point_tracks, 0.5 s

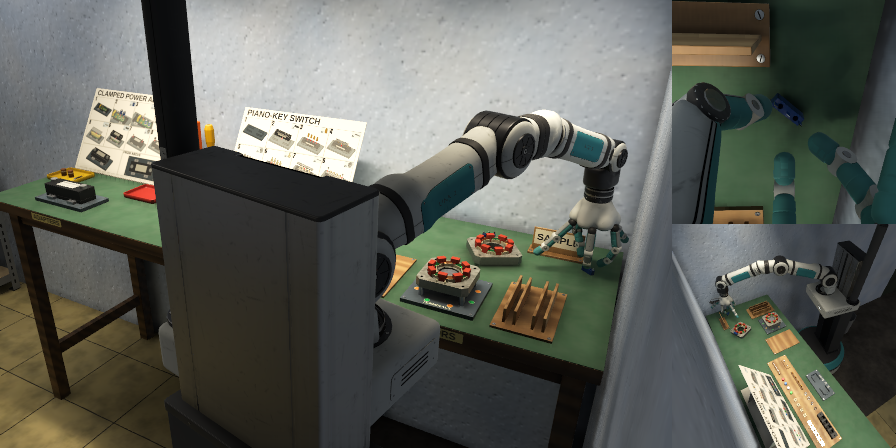R 590 77 1327, 5 90 43, 16 42 -89, 40, tips 0 -28 147, 113 -36 129, 16 23 147, -16 23 146, -109 -36 133. Base. Camera 644, 0 -92 -40
0: (594.9, 209.3, 1.276)
1: (580.4, 250.3, 1.354)
2: (594.7, 262.3, 1.300)
3: (0.000, -0.028, 0.147)
4: (0.113, -0.036, 0.129)
5: (0.016, 0.023, 0.147)
6: (-0.016, 0.023, 0.146)
7: (-0.109, -0.036, 0.133)
base: (0.000, 0.000, 0.000)

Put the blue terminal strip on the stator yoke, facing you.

0: (593.1, 215.3, 1.283)
1: (579.0, 255.7, 1.361)
2: (593.0, 267.9, 1.307)
4: (0.113, -0.037, 0.129)
5: (0.017, 0.023, 0.147)
7: (-0.113, -0.037, 0.129)
